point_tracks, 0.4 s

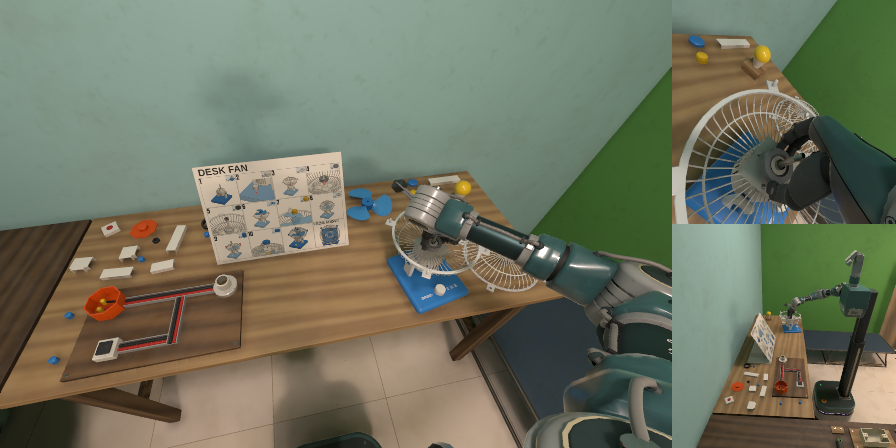R 259 47 718, 0 65 76, 86 -38 34, 40, tips 15 19 124, 24 75 126, 6 74 125, -10 43 56, -22 42 51. Base. Camera 727, 0 -66 -75
0: (447.0, 209.3, 0.628)
1: (424.2, 245.4, 0.708)
2: (440.9, 236.2, 0.728)
3: (0.015, 0.019, 0.124)
4: (0.024, 0.075, 0.126)
5: (0.006, 0.074, 0.125)
6: (-0.010, 0.043, 0.056)
7: (-0.022, 0.042, 0.051)
base: (0.000, 0.000, 0.000)

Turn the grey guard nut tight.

0: (446.6, 209.3, 0.628)
1: (426.1, 244.4, 0.710)
2: (438.5, 237.0, 0.726)
3: (0.016, 0.021, 0.124)
4: (0.024, 0.074, 0.126)
7: (-0.021, 0.042, 0.051)
base: (0.000, 0.000, 0.001)
